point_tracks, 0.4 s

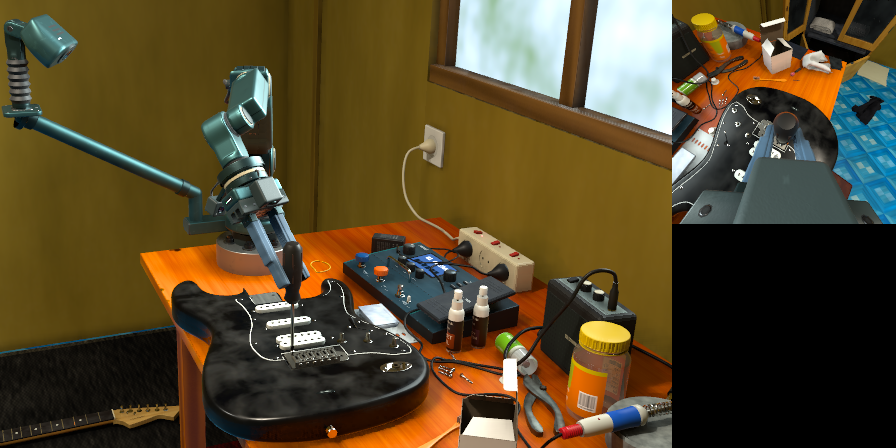R -62 71 1184, 44 88 -19, -72 22 -66, 26. Camera 1359, 3 -94 -34
0: (253.5, 198.6, 1.207)
1: (302.7, 270.3, 1.200)
2: (277.5, 279.0, 1.169)

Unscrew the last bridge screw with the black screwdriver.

0: (250.3, 199.4, 1.198)
1: (296.4, 272.3, 1.191)
2: (286.8, 276.5, 1.176)
